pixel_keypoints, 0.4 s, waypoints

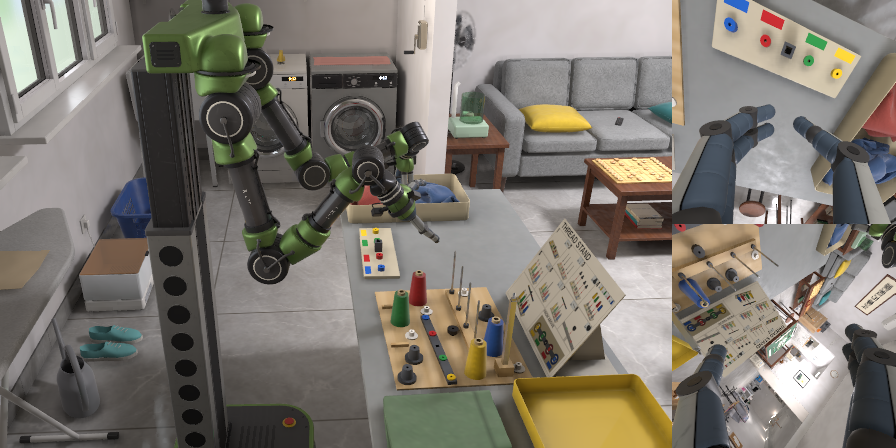R 224 -33 1627, 61 16 78, -22 -91 36, 126, tips 0 -75 146, 12 74 147, -12 74 147. L 227 -106 2232, 0 89 45, -30 -43 85, 20, tips 0 19 146, 12 -18 147, -12 -18 147. Base. Camera 1932, 0 -89 -45

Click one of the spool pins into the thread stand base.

R563464501597519501581439501i500500500m500500500 L567403501564450499566455503t500500500i500500500m500500500 B501496491
